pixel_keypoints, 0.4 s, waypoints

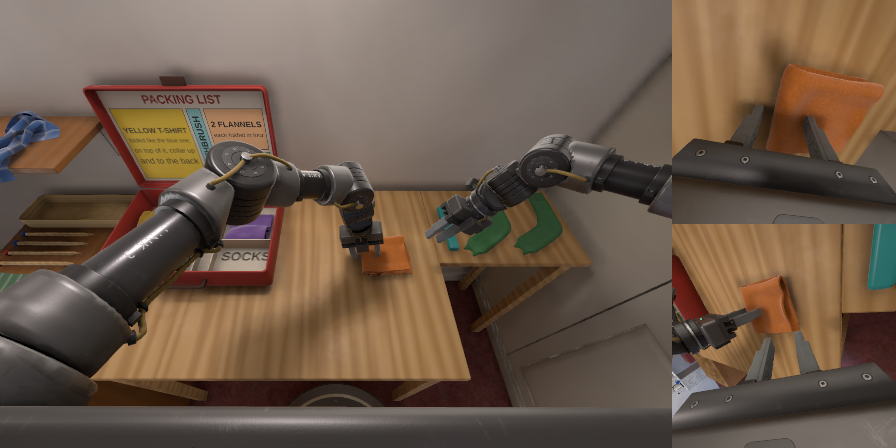R 258 30 688, -50 54 67, 86 30 41, 29. L 88 86 780, 21 61 77, 98 -13 -17, 56. Base. Head 0 52. Camera 691, 0 -62 -79

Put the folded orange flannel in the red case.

R637476500 L523508507542542506516546506 B500500500
